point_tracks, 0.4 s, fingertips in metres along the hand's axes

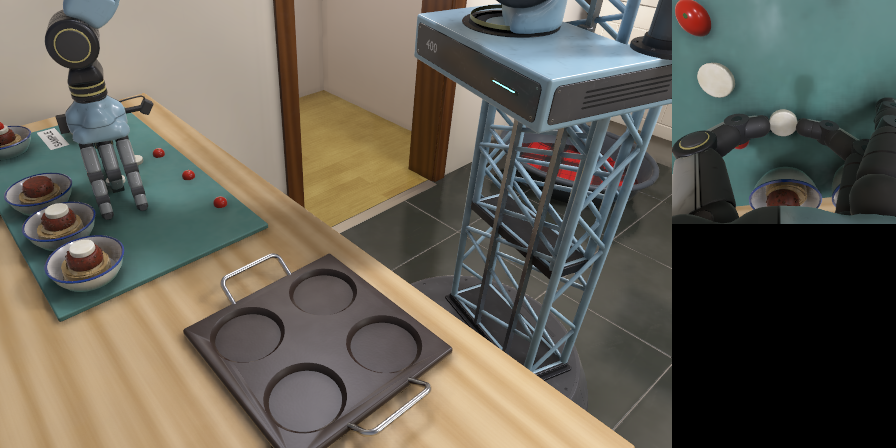R -433 -83 1057, 1 81 58, 45 51 -73, 30, tips 0 -29 157, 30 116 164, 0 25 159, -30 116 164. Base. Camera 552, -1 -81 -59
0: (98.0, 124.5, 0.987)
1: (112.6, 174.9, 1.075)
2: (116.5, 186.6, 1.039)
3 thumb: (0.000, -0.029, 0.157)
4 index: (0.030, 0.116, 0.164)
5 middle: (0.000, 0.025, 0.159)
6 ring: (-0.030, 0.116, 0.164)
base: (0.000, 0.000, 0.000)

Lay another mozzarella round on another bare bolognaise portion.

0: (75.3, 87.5, 0.935)
1: (93.4, 145.1, 1.018)
2: (94.8, 153.1, 0.992)
3 thumb: (0.000, -0.026, 0.156)
4 index: (0.030, 0.105, 0.172)
5 middle: (0.000, 0.021, 0.158)
6 ring: (-0.030, 0.105, 0.172)
